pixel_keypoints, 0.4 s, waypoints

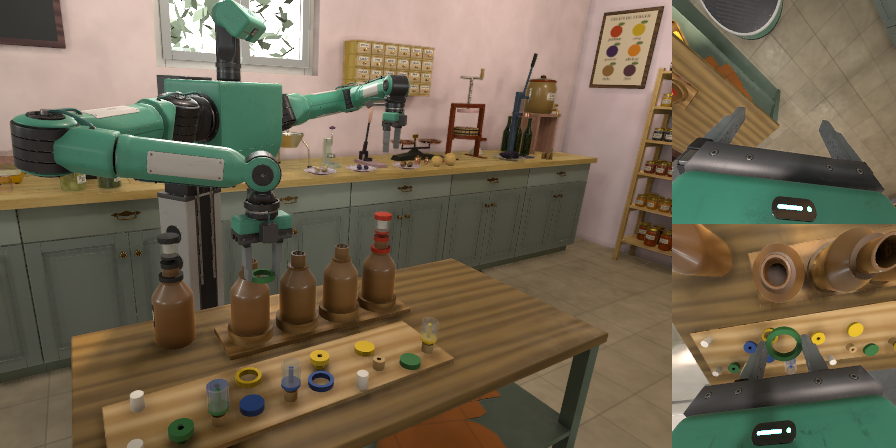R -151 98 902, -4 95 30, 85 -12 51, 49. L 197 -275 1571, -4 95 30, 41 -25 87, 110. Base. Camera 578, 4 -95 -30

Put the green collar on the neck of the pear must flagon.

R477441606463521607486515598 L557332500 B500500500
